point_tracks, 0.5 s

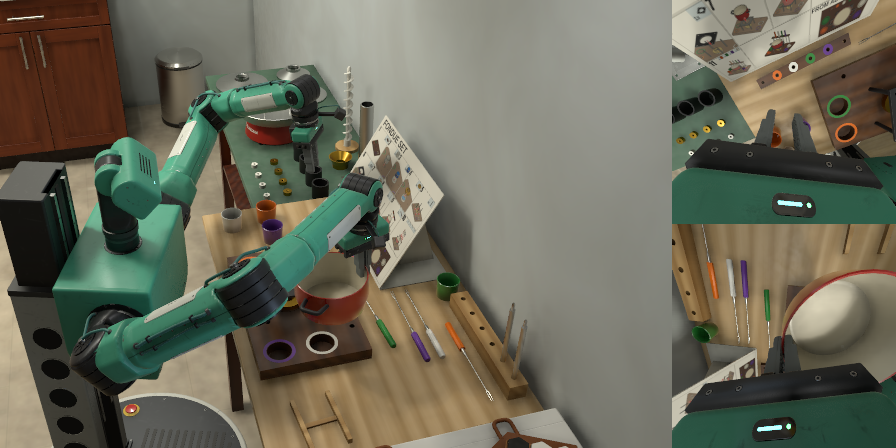R 60 101 1746, 4 79 61, -85 35 -39, 3. L -62 -157 2094, 11 83 54, -30 55 -78, 26. Base. Camera 1309, 2 -81 -58
0: (360.8, 225.7, 1.673)
1: (366.5, 266.9, 1.750)
2: (357.6, 270.8, 1.741)
10: (305.6, 122.5, 2.029)
11: (308.8, 167.7, 2.076)
12: (314.4, 159.2, 2.112)
base: (0.000, 0.000, 0.000)

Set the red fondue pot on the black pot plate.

0: (324.7, 195.2, 1.736)
1: (329.0, 235.6, 1.816)
2: (323.2, 239.9, 1.804)
10: (305.5, 122.5, 2.028)
11: (308.7, 167.7, 2.076)
12: (314.3, 159.1, 2.111)
